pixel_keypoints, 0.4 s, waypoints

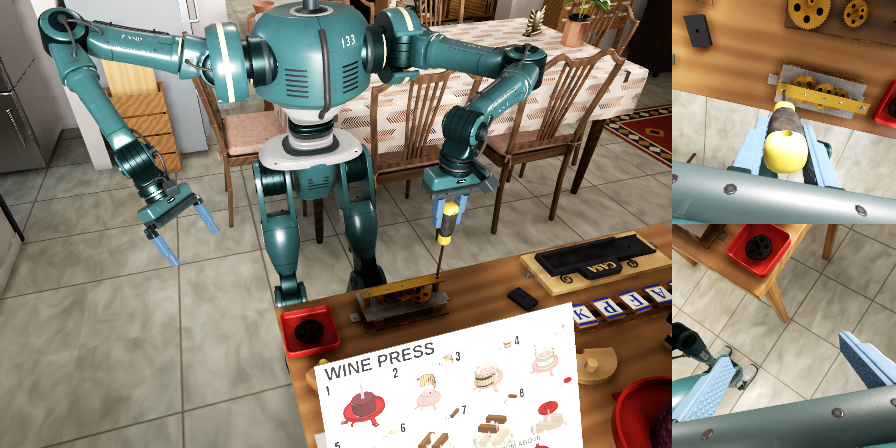R -305 42 993, 46 82 33, -48 55 -68, 110. L 227 -10 946, 0 78 62, -96 18 -22, 33. Base. Camera 816, -1 -79 -61

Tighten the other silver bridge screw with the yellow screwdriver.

R326458500 L619411495606489499614486492 B500500500
